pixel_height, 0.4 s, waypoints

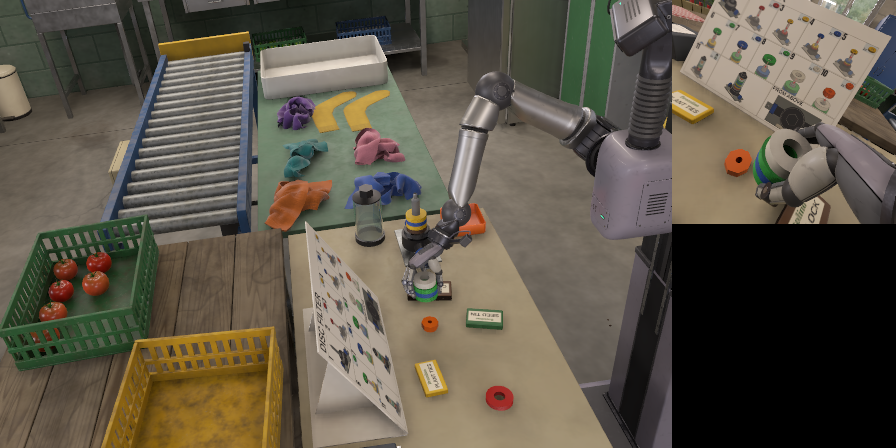R 109 1025 1190, 4 91 -42, -99 0 -10, 48, tips 13 8 105, 20 68 106, 5 69 106, -9 36 47. Base. Camera 1093, -6 56 83, 99 10 0

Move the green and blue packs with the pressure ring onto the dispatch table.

R427304058500500500485t502525496i499488498m500487497r500500500 B500500500
